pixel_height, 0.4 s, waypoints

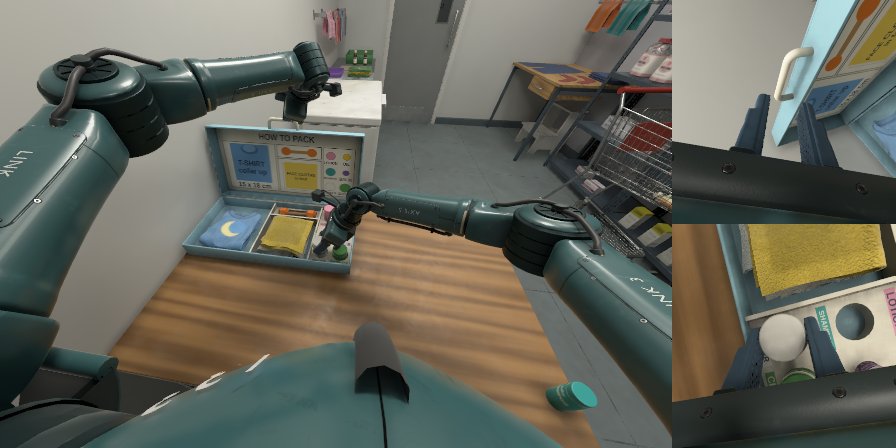R -45 483 406, -51 86 10, 20 0 98, 39. L -128 209 641, -38 58 72, -10 75 -66, 28. Base. Head 8 45. Camera 552, 0 71 71, 100 0 0

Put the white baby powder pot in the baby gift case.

R320244062500500501496 L287110343500500500500 B500500500 E501500
